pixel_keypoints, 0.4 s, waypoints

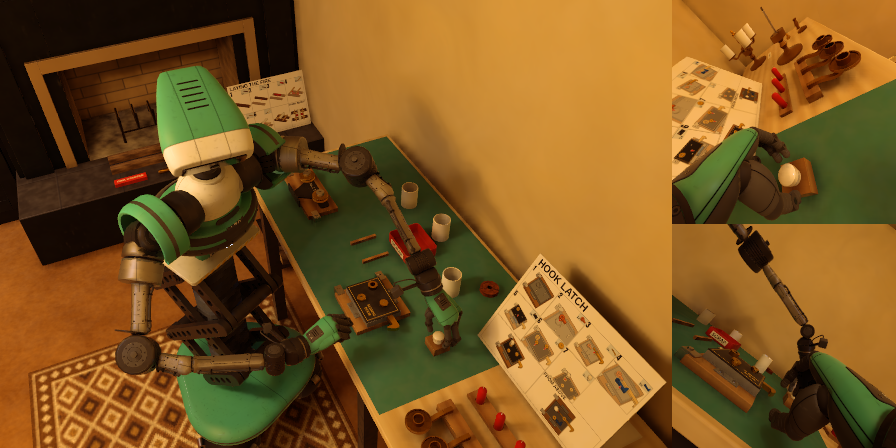R 22 287 1629, 63 23 74, 55 -80 -23, 20, tips 15 22 124, 15 71 125, 6 43 74, -10 40 66, -21 40 59. L 278 302 1638, 2 74 68, -63 -52 58, 47, tips 15 -16 124, 23 -77 126, 6 -78 125, -10 -40 66, -21 -39 59. Base. Camera 1389, -3 -74 -68

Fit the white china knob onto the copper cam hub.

R478651500504664499510651500t500501500i500500500m500500499r500500500l499500499 L605622500593655498608674502t500495500i500506500m500506500r500500500l501500500
